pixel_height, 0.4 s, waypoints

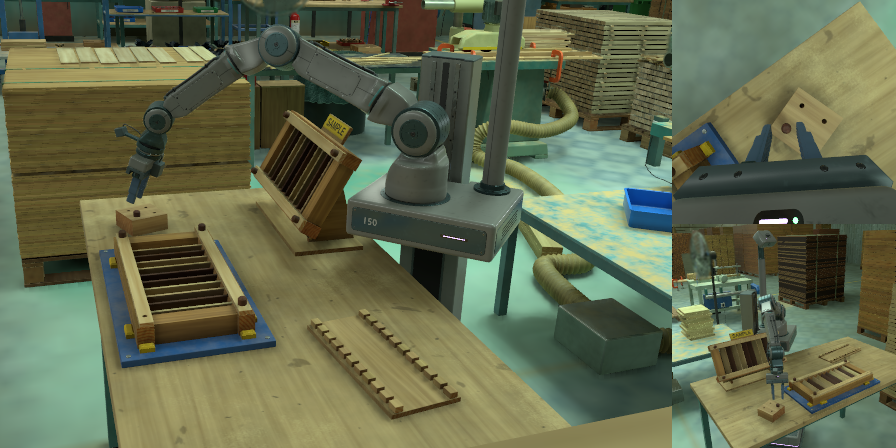R -489 653 1892, -33 94 6, 18 0 98, 34. Base. Camera 754, 1 35 94, 100 -4 0

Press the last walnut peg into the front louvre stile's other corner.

R135198093500500500500 B500500500
